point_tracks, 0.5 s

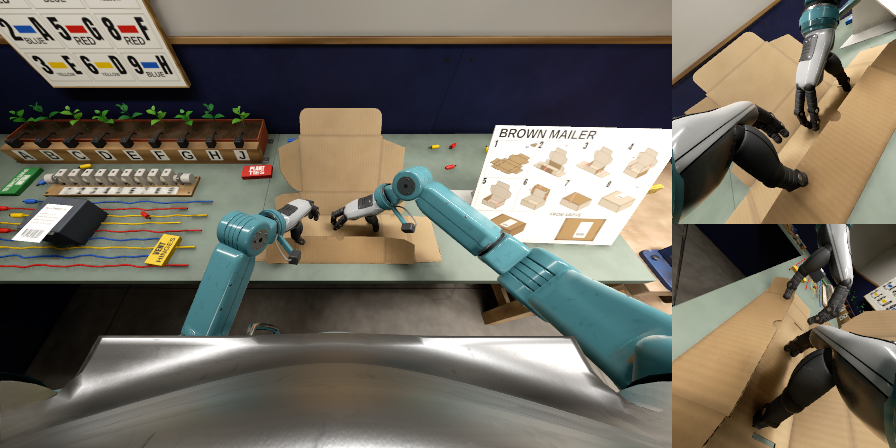R 57 10 651, -2 48 88, -100 -8 3, 96, tips 15 -11 122, 21 105 124, 4 108 125. L -74 9 599, 17 41 90, -38 87 -32, 59, tips 15 -7 125, 21 -80 125, 4 -81 125. Base. Head 0 57. Camera 566, 0 -54 -84
0: (359.2, 203.3, 0.545)
1: (374.6, 228.0, 0.649)
2: (334.7, 224.6, 0.652)
3: (0.015, -0.011, 0.122)
4: (0.021, 0.105, 0.124)
5: (0.004, 0.108, 0.125)
10: (292.1, 205.0, 0.491)
11: (301.1, 239.7, 0.586)
12: (313.6, 213.9, 0.611)
13: (0.015, -0.007, 0.125)
14: (0.021, -0.080, 0.125)
15: (0.004, -0.081, 0.125)
base: (0.000, 0.000, 0.000)
head: (0.001, 0.999)

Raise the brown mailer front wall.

0: (357.9, 206.7, 0.556)
1: (372.9, 230.6, 0.658)
2: (336.2, 228.4, 0.662)
3: (0.015, -0.008, 0.123)
4: (0.021, 0.106, 0.124)
5: (0.007, 0.107, 0.126)
10: (277.9, 232.2, 0.445)
11: (292.4, 262.7, 0.541)
12: (303.3, 238.3, 0.563)
13: (0.014, -0.020, 0.125)
15: (0.004, -0.080, 0.125)
